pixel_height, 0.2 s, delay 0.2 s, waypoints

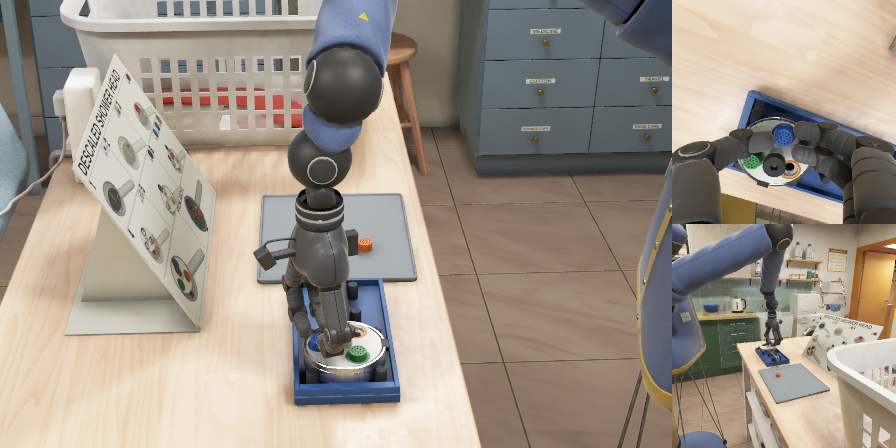R -21 821 1162, -1 100 0, -35 0 94, 20, tips 0 -23 159, 15 20 161, -15 20 161. Base. Camera 881, 0 49 87, 100 0 0

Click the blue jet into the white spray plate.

R317330065499501500501t500501499
